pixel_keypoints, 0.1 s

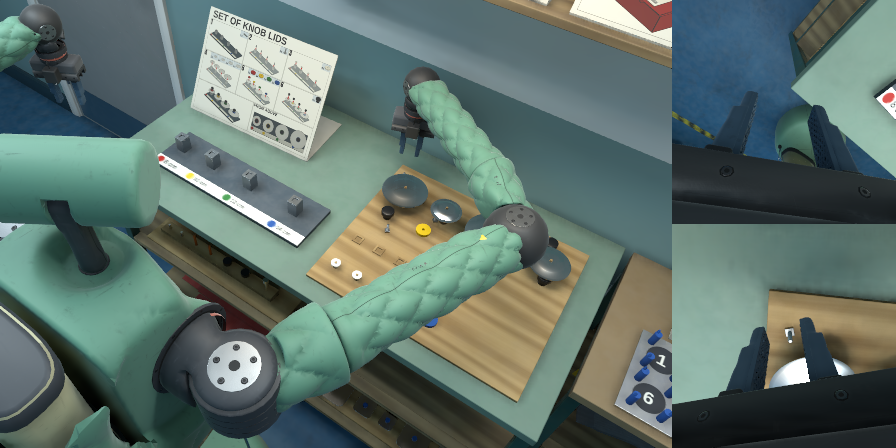R 198 -199 1516, -4 64 77, 96 22 -14, 30. L -680 -322 1451, -4 64 77, 99 11 -4, 48. Base. Camera 1124, 4 -64 -77

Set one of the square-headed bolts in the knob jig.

R578343509562392508580397508 L220251500 B500500500
